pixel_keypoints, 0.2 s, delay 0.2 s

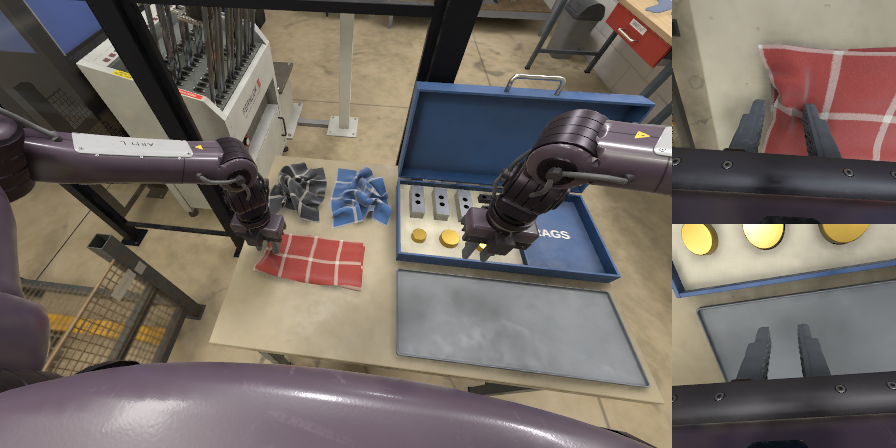R 291 62 580, 0 56 83, 98 15 -10, 26. L -175 59 716, 2 57 82, 98 14 -11, 36. Base. Head 7 56. Camera 647, 0 -56 -83

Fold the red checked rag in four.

R666494500 L420494505442536504421531505 B500500500
